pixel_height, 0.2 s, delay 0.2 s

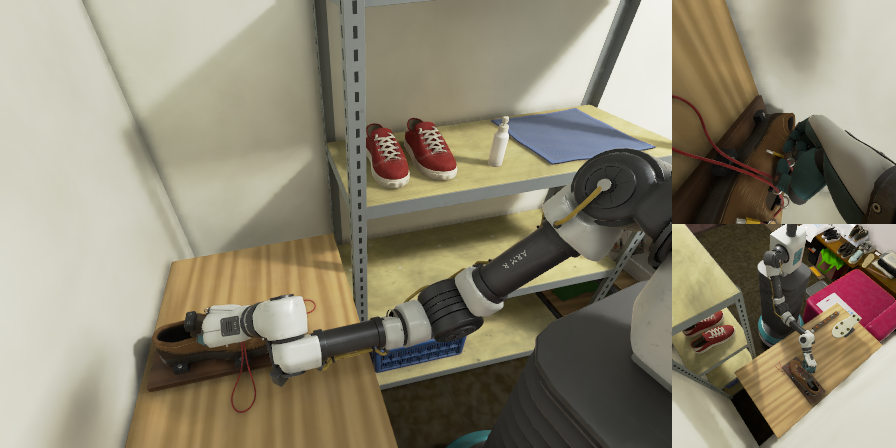R -288 638 442, -36 75 56, -93 -21 -32, 3, tips 17 34 106, 18 60 108, 6 43 73, -10 40 66, -22 39 59. Base. Camera 734, -4 62 78, 100 6 0

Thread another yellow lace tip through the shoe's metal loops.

R222332096500500500497t500504501i501495500m500500500r500500500l500500499 B500500500
